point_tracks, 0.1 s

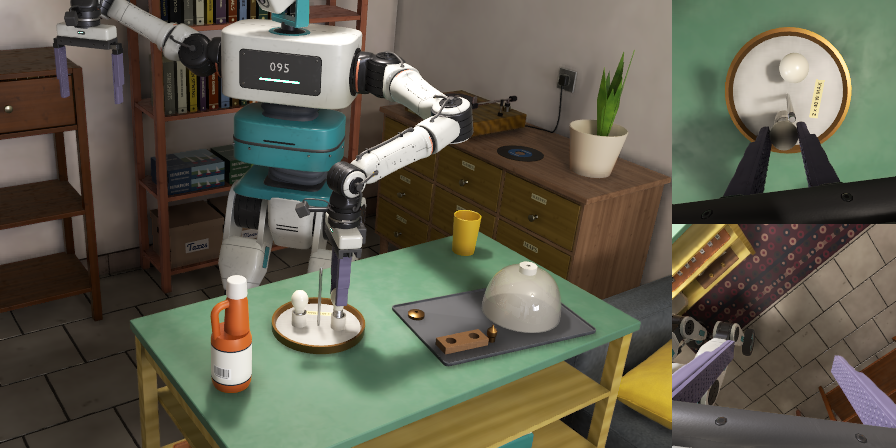R -581 -307 1890, -5 91 42, -97 -14 19, 128. L 6 148 1664, -6 91 42, -22 -42 88, 34. Base. Camera 914, 5 -91 -42
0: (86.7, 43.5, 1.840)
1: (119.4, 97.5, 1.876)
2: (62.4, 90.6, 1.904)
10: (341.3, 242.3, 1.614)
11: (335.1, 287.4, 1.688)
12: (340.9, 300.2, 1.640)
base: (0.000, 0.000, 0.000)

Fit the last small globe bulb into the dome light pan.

0: (86.7, 43.5, 1.840)
1: (119.4, 97.5, 1.877)
2: (62.4, 90.6, 1.904)
10: (341.2, 244.5, 1.616)
11: (335.2, 290.1, 1.687)
12: (340.5, 301.6, 1.645)
